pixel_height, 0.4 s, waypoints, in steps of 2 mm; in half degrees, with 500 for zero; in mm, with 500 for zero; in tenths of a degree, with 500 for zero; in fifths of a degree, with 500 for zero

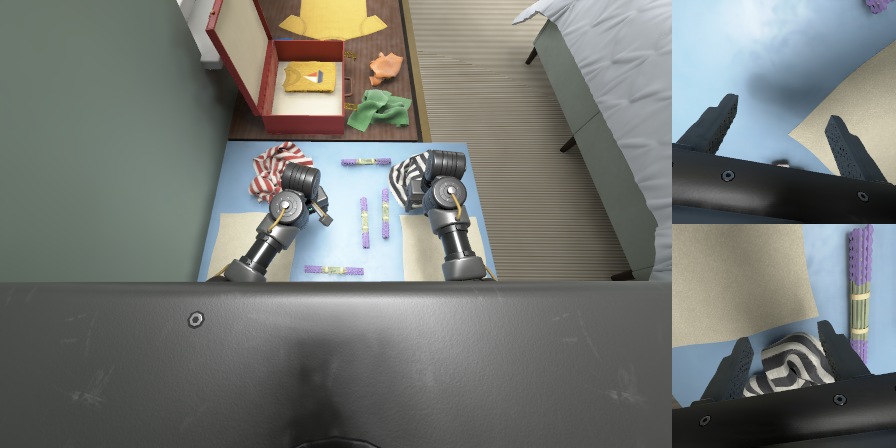R 252 736 378, 1 100 0, -100 1 3, 63. L -79 738 343, 0 100 0, -88 0 -47, 85. Base. Head 0 66. Camera 1617, 0 91 41, 100 0 0

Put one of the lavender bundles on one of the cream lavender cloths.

R391204431500503500485 L315231437500465499493 B500500501
